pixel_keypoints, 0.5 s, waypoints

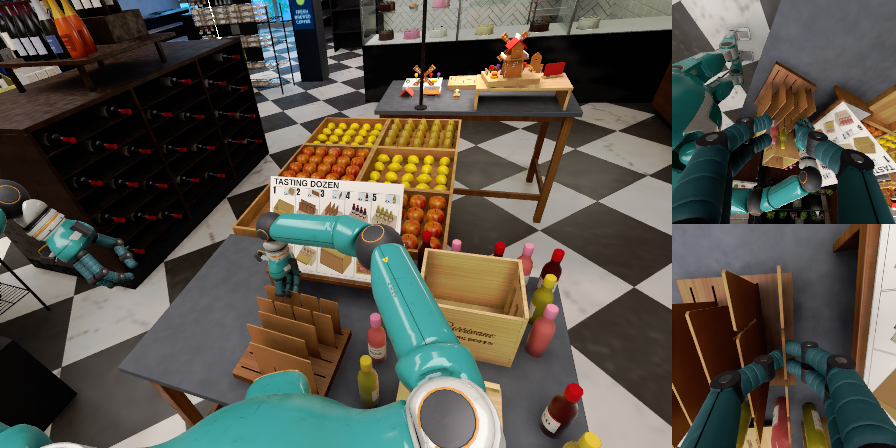R -131 191 972, 12 79 61, 37 -60 71, 0, tips 0 -7 144, 12 7 146, -12 7 146. L -447 98 730, 58 60 55, -12 -61 78, 26, tips 0 22 146, 12 -21 147, -12 -21 147. Base. Camera 902, -11 -78 -61

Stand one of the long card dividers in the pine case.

R450522449t500523486i500482491m500482491 L234518500295554504287580497t500500500i500499500m500499500 B500500500
